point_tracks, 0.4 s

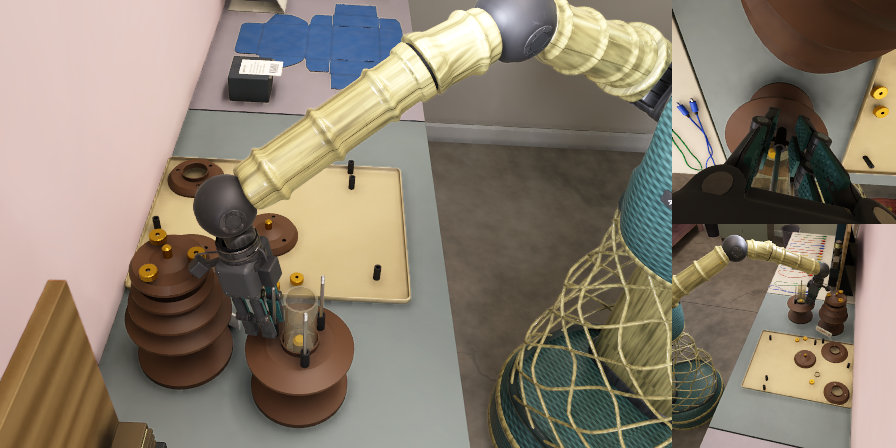R -116 151 1006, 15 76 63, 31 -64 70, 24. Base. Camera 1765, 5 -72 -69
0: (244.4, 263.5, 0.931)
1: (257.3, 328.1, 0.991)
2: (268.1, 307.5, 1.022)
base: (0.000, 0.000, 0.000)

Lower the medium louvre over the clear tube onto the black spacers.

0: (242.6, 240.3, 0.897)
1: (256.1, 308.6, 0.957)
2: (267.3, 288.0, 0.988)
